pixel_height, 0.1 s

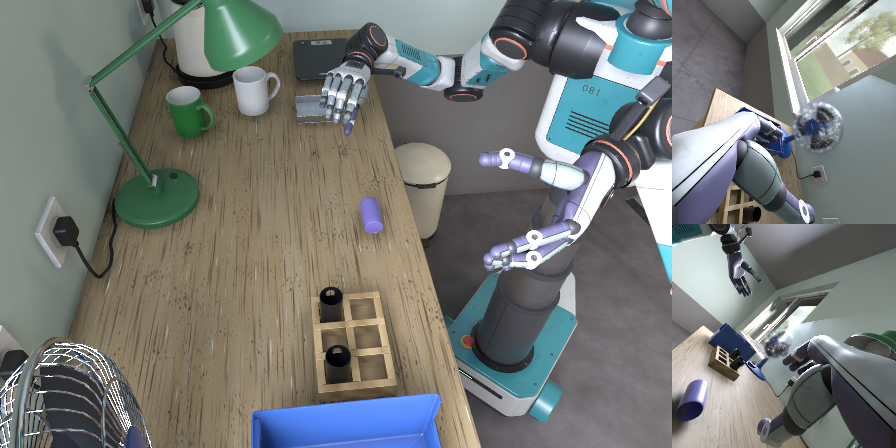R 18 569 795, -25 67 -70, -12 -74 -66, 80, tips 15 0 122, 21 95 122, 4 95 123, -12 96 120, -28 95 102. L 174 385 384, -100 6 7, 5 -36 93, 93, tips 15 10 122, 21 -103 119, 4 -105 123, -13 -106 119, -28 -101 98. Camera 725, 0 73 68, 100 0 0

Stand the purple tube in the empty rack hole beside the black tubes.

R348130145513483520499t500500500i500499500m500501500r500501500l500500500 L493204341
